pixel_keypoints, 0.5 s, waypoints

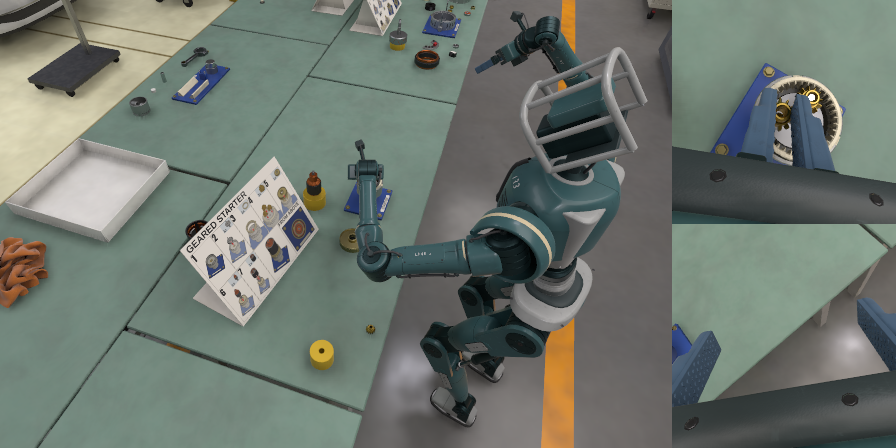R 496 -516 1436, -44 11 89, 76 -49 43, 110. L 95 -169 1510, 2 -7 100, 100 0 -2, 13. Base. Camera 1171, 0 -66 -75

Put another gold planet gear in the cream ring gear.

L528425507530428507524428506 B500500500
